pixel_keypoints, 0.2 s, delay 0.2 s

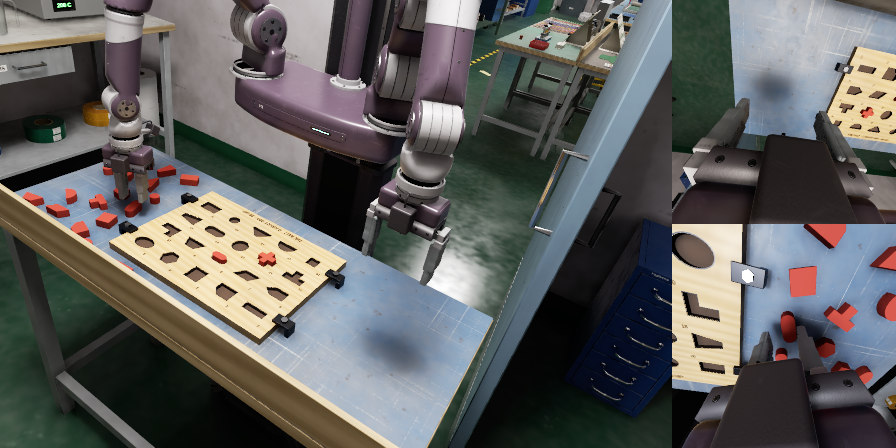R -475 -70 1108, -13 82 56, -98 -20 6, 37. L 97 57 747, -15 82 55, -83 -41 39, 94. Base. Camera 682, 15 -82 -55

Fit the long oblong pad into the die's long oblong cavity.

R290386505306459505285451506 L578455500 B500500500
